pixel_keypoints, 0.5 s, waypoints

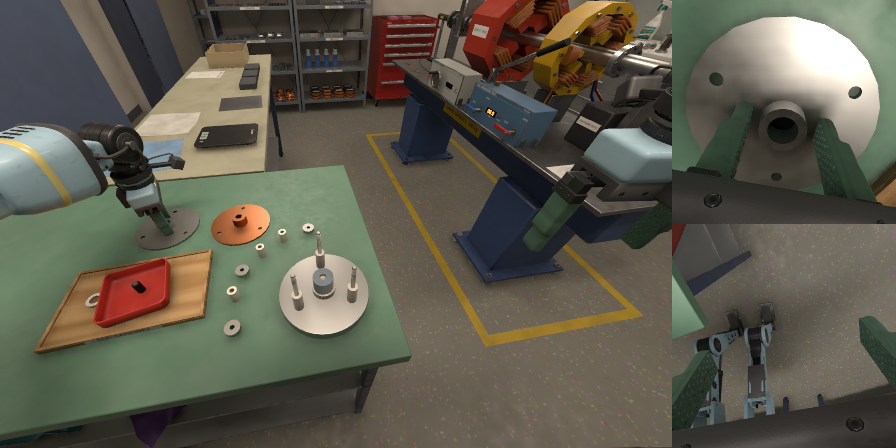R 292 16 292, 0 71 70, 100 -2 2, 110. L -415 -2 613, 0 71 70, 52 60 -61, 48. Base. Camera 448, 0 -71 -70

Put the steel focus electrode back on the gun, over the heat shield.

R847373500 L303438499331501525330494477 B500500500
